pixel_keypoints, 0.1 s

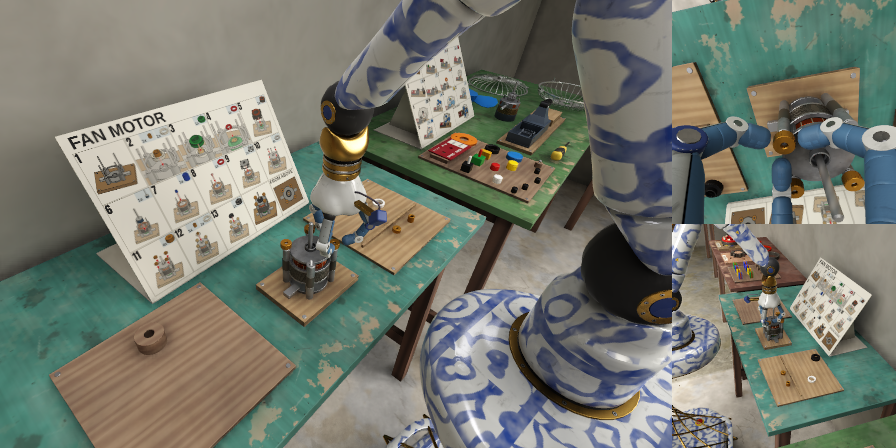R -3 36 673, -8 79 61, -98 4 -18, 27, tips 0 -21 133, 19 11 133, -19 9 133. Base. Camera 542, 8 -78 -62

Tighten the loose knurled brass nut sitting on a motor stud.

R503447502510525513484536493t500500500i500500500m501502500 B500500500
